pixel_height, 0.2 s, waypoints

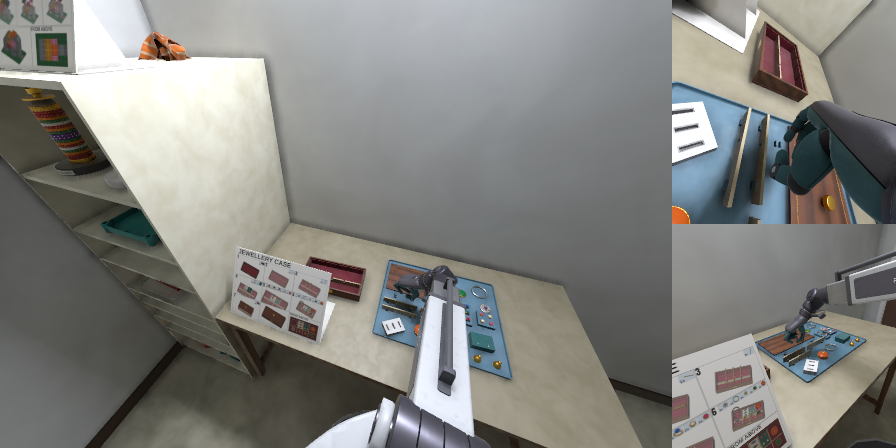R 294 863 573, 1 100 -1, -74 2 68, 1, tips 18 33 104, 18 63 105, 6 36 87, -8 31 78, -18 32 70. Base. Camera 934, 0 63 78, 100 0 0

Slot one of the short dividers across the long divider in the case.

R437305071501593500501t500501500i500500500m500500500r500500500l500501500 B500501500
